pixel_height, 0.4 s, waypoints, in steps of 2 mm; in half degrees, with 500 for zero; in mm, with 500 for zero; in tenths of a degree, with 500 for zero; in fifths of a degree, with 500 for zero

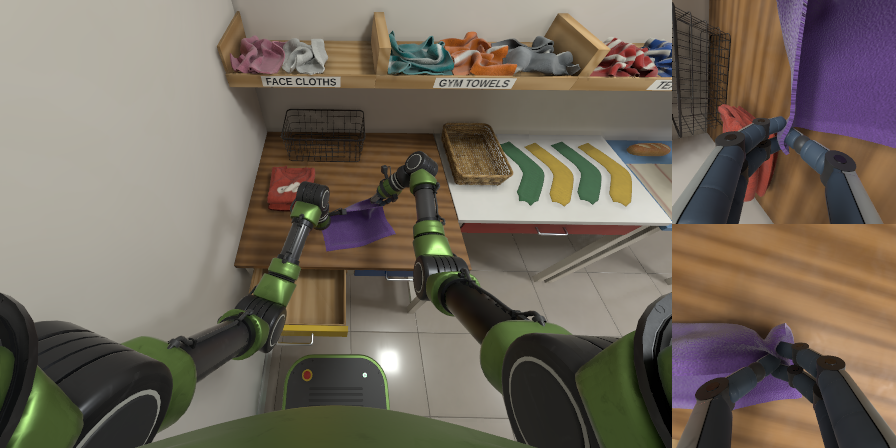R 176 765 594, -4 96 29, 95 -5 30, 0, tips 0 -13 141, 12 -1 146, -12 -8 142. L -45 765 539, 5 75 66, 11 66 -75, 0, tips 0 6 145, 12 -6 147, -12 -4 147. Base. Head 0 57. Camera 1639, 0 84 54, 100 0 0

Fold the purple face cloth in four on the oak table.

R384209426500498500500t500519489i500478486m500489493 L326224426500498501500t500469479i500526485m500526485 B501500500 E500500
